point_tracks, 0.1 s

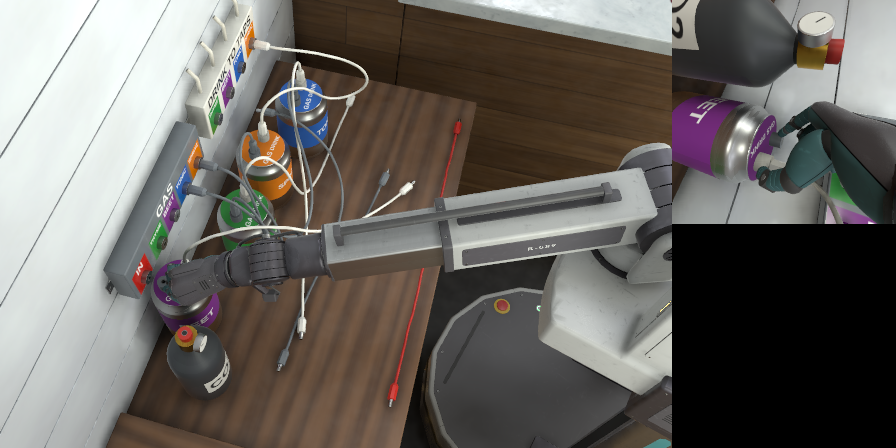R -298 100 1314, -54 -21 82, -74 58 -34, 30, tips 26 11 122, 23 80 124, 7 32 70, -8 28 64, -17 31 56. Base. Camera 2155, 0 -49 -87
0: (202.4, 294.0, 1.216)
1: (189.0, 267.6, 1.322)
2: (167.6, 283.5, 1.306)
3: (0.026, 0.011, 0.122)
4: (0.023, 0.080, 0.124)
5: (0.007, 0.032, 0.070)
6: (-0.008, 0.028, 0.064)
7: (-0.017, 0.031, 0.056)
base: (0.000, 0.000, 0.000)

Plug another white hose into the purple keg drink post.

0: (201.6, 291.8, 1.215)
1: (182.2, 270.0, 1.317)
2: (173.6, 276.4, 1.310)
3: (0.020, 0.051, 0.109)
4: (0.019, 0.040, 0.114)
6: (-0.009, 0.028, 0.063)
7: (-0.017, 0.031, 0.057)
base: (0.000, 0.000, -0.001)
